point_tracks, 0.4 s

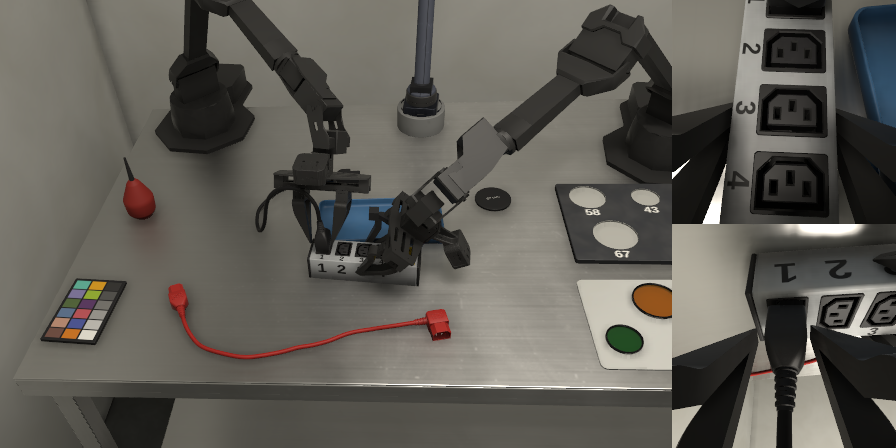R -24 21 1032, -3 98 21, 98 7 -17, 34. L 49 59 1045, -58 56 59, 18 -62 76, 50. Camera 762, -6 -75 -66
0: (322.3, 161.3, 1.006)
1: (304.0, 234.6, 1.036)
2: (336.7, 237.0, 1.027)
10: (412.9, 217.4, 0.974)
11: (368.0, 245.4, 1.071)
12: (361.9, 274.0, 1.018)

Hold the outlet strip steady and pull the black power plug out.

0: (323.3, 161.1, 1.006)
1: (309.7, 234.9, 1.035)
2: (333.9, 236.4, 1.028)
10: (412.8, 217.3, 0.973)
11: (367.7, 246.2, 1.069)
12: (362.1, 273.0, 1.019)
